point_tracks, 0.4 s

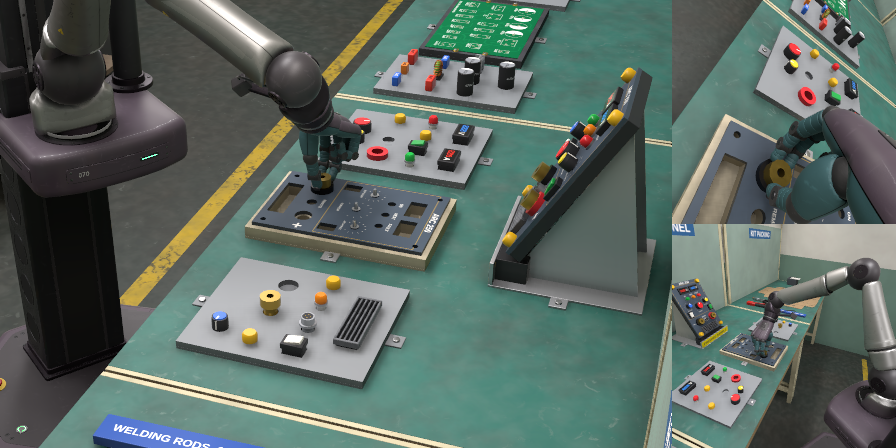R -21 -74 1727, -1 86 51, 45 -45 77, 19, tips 14 29 124, 24 63 125, 7 64 125, -9 40 61, -21 40 55. Base. Camera 870, 0 -86 -51
0: (321.4, 104.0, 1.666)
1: (315.3, 180.6, 1.712)
2: (327.1, 170.0, 1.742)
3: (0.014, 0.029, 0.124)
4: (0.024, 0.063, 0.125)
5: (0.007, 0.064, 0.125)
6: (-0.009, 0.040, 0.061)
7: (-0.021, 0.040, 0.055)
base: (0.000, 0.000, 0.000)

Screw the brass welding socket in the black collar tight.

0: (321.3, 104.4, 1.666)
1: (313.3, 176.0, 1.726)
2: (329.0, 175.3, 1.728)
3: (0.018, 0.056, 0.114)
4: (0.022, 0.050, 0.120)
5: (0.006, 0.050, 0.119)
6: (-0.009, 0.040, 0.058)
7: (-0.021, 0.040, 0.053)
